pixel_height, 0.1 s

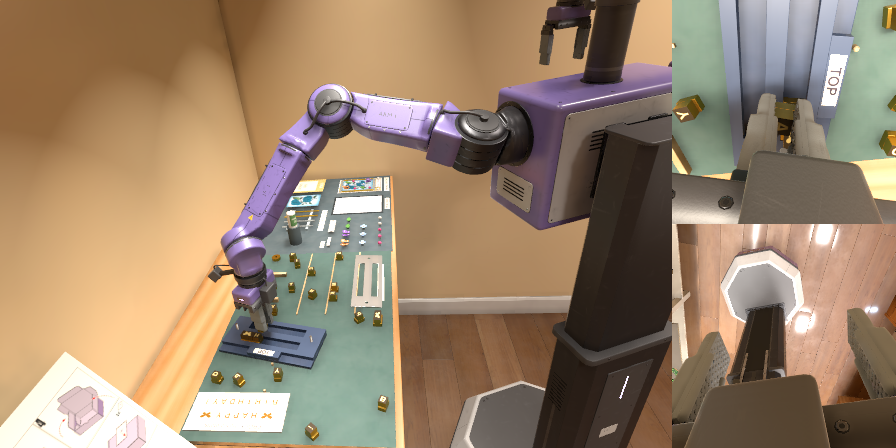R 580 230 1166, 0 100 0, 96 0 27, 94. L -241 648 703, 0 100 0, -42 1 -91, 15. Base. Camera 729, -6 50 86, 99 11 0

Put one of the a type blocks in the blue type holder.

R561056498 L262325077499487500485
